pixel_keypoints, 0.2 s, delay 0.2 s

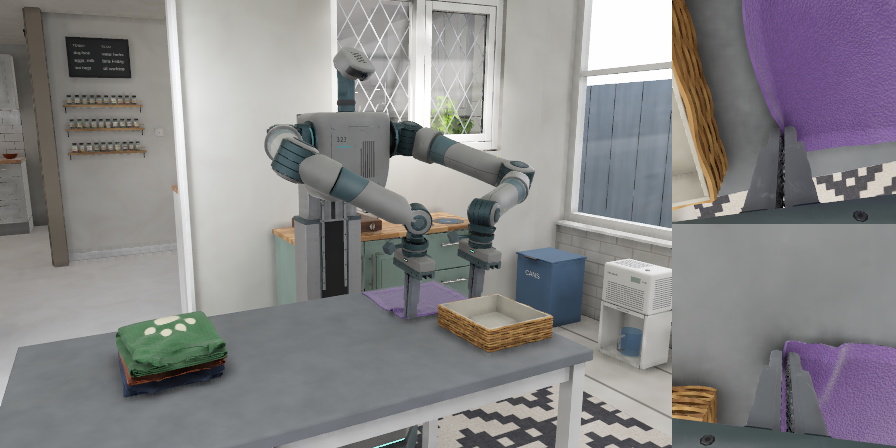R 197 236 1421, -2 96 27, -41 -26 88, 6. L 388 218 1504, -3 96 27, -41 -26 88, 3. Base. Camera 517, -1 -98 -19

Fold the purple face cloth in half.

R574568502573633504570629499 L639554501633611501638615501 B500500500
